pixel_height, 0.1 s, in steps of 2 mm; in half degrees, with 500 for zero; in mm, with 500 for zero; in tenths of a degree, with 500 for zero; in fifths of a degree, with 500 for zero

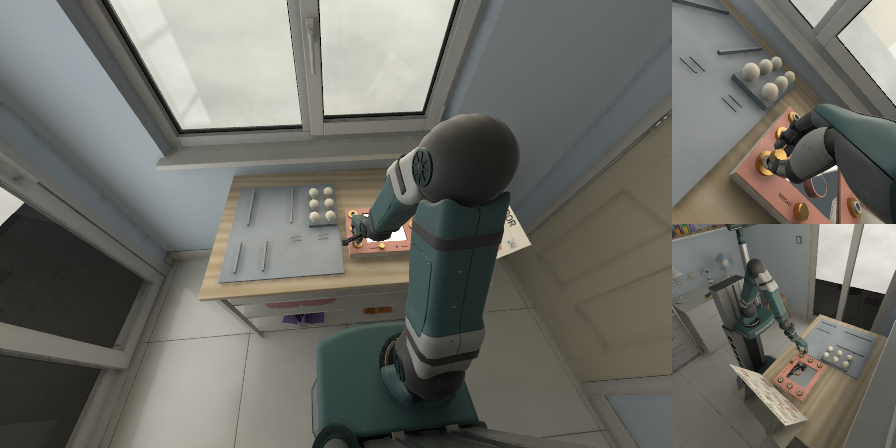R 77 681 471, -1 100 0, -16 0 99, 14, tips 15 33 124, 21 62 125, 4 62 125. Base. Head -5 52. Camera 1528, 0 79 62, 100 0 0

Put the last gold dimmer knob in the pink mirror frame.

R377237425500519499486t501513496i499493498m500495498 B500500500
